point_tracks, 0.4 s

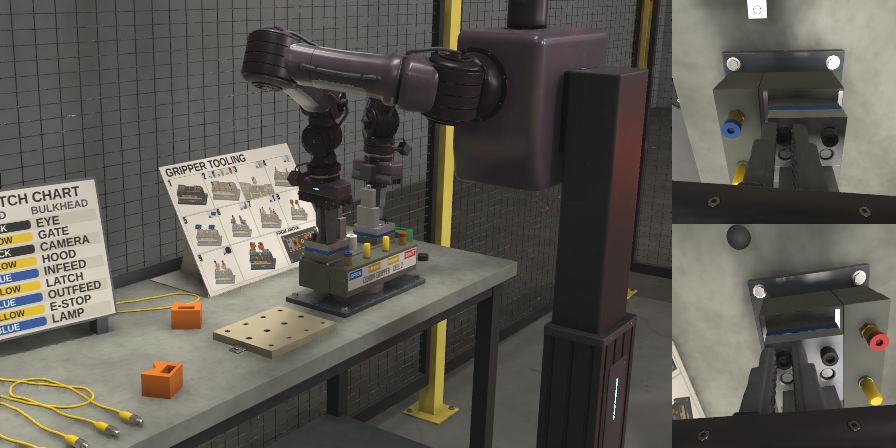R 87 -24 2133, -6 98 19, 76 17 -63, 12. L -18 24 1947, 5 95 31, -72 -18 67, 12. Base. Camera 657, 1 -97 -25
0: (377.1, 159.6, 2.110)
1: (367.8, 211.1, 2.143)
2: (379.0, 213.4, 2.123)
10: (323.3, 178.7, 1.910)
11: (320.8, 233.3, 1.957)
12: (331.7, 236.2, 1.936)
base: (0.000, 0.000, 0.000)

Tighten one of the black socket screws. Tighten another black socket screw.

0: (378.5, 159.9, 2.106)
1: (368.6, 209.9, 2.154)
2: (377.2, 214.6, 2.112)
10: (322.2, 178.1, 1.914)
11: (323.1, 231.7, 1.968)
12: (329.9, 237.5, 1.926)
